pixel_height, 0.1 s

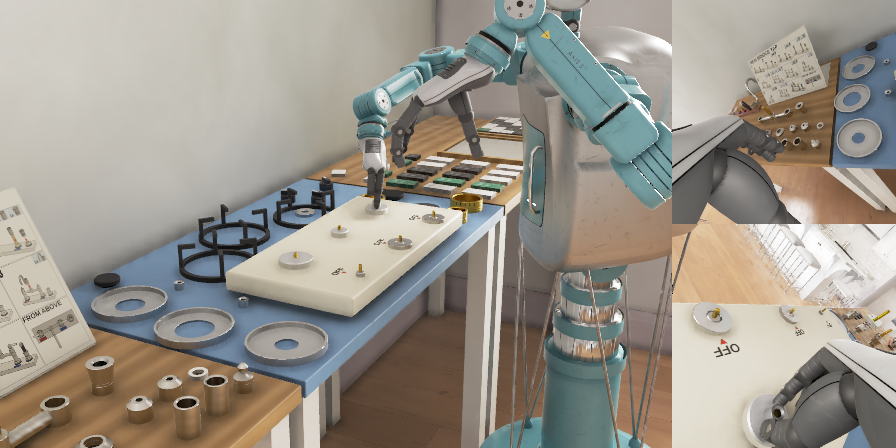R 83 552 1760, 0 100 0, -9 0 -100, 7, tips 15 30 125, 16 61 126, 6 43 74. L 140 286 1129, 0 100 0, 97 0 24, 96, tips 15 12 123, 21 -106 124, 4 -106 125. Base. Camera 628, -1 33 95, 100 2 0

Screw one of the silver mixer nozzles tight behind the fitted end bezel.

R376199075500502500493t500505498i501492497m500500500 L437152342 B500500500
